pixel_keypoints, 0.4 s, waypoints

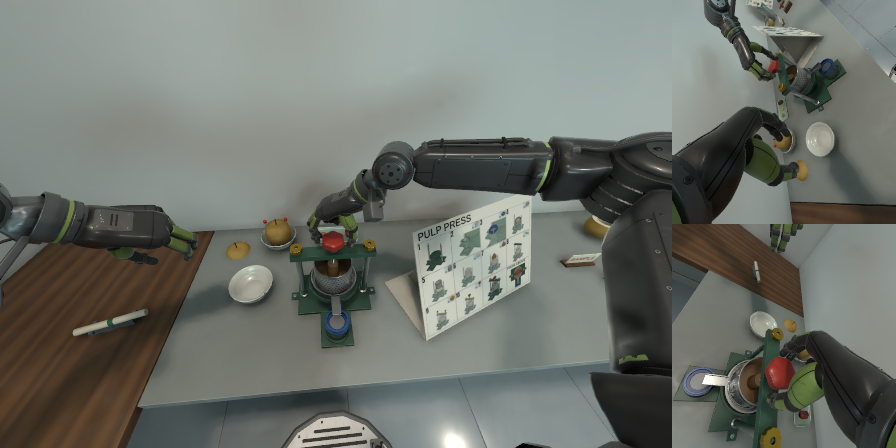R -5 36 519, 0 74 68, -96 -18 20, 60, tips 15 9 125, 23 84 125, 6 84 125, -10 40 66, -21 39 60. L -314 60 422, -12 47 87, -94 22 -25, 42, tips 16 -18 124, 24 -75 125, 7 -75 125, -10 -40 66, -22 -39 60. Base. Camera 623, 0 -73 -68

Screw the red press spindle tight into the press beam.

R496460501514514543479531461t500499500r500500500l499500500 L289502500313552499354539502t501501500i500500500m499499500r500500499l500500500 B500500500
